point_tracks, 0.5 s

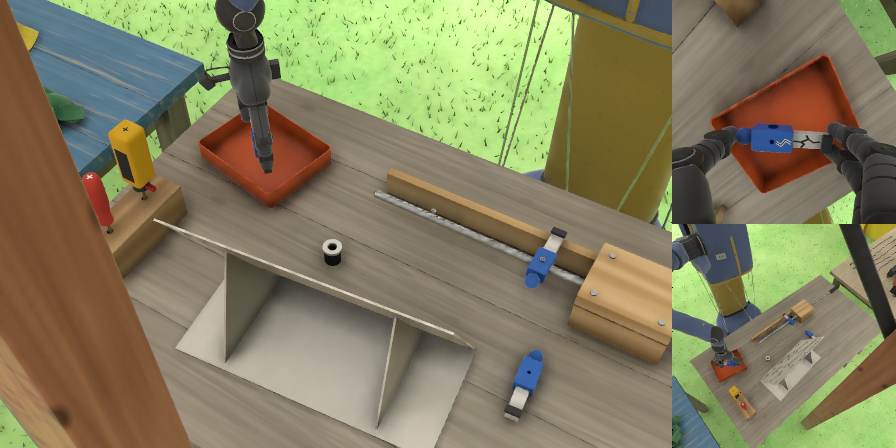R -137 -161 1413, 4 65 76, -23 -73 64, 114, tips 0 -71 177, 15 65 178, -15 65 178. Camera 1043, -4 -65 -76
0: (250.6, 80.7, 1.322)
1: (265.0, 158.8, 1.370)
2: (252.8, 109.5, 1.455)
3: (0.000, -0.071, 0.177)
4: (0.015, 0.065, 0.178)
5: (-0.015, 0.065, 0.178)

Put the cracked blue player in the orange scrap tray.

0: (254.7, 99.8, 1.358)
1: (267.4, 172.3, 1.411)
2: (257.8, 128.7, 1.487)
3: (0.000, -0.063, 0.178)
4: (0.015, 0.059, 0.179)
5: (-0.015, 0.059, 0.179)
